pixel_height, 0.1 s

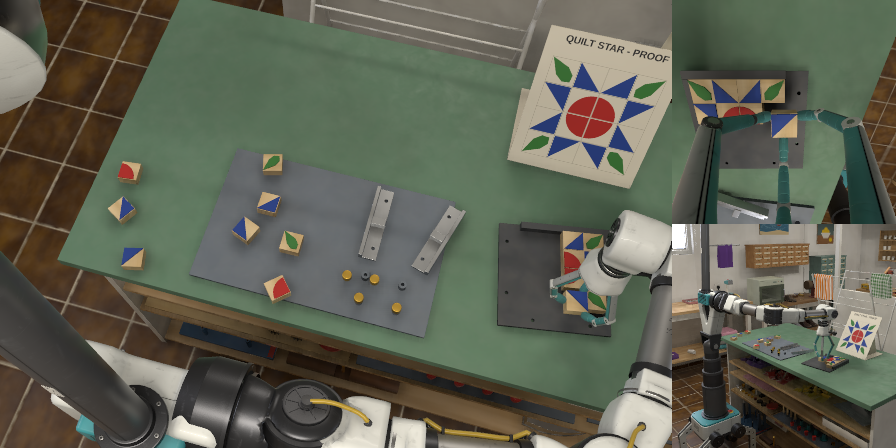R 451 1267 408, 1 100 0, -59 0 -81, 40, tips 0 -27 199, 25 14 199, -21 11 198. Base. Camera 1333, 0 91 41, 100 0 0

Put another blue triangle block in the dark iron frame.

R571304040501500501485t500511497i487488496m508494497 B500500500
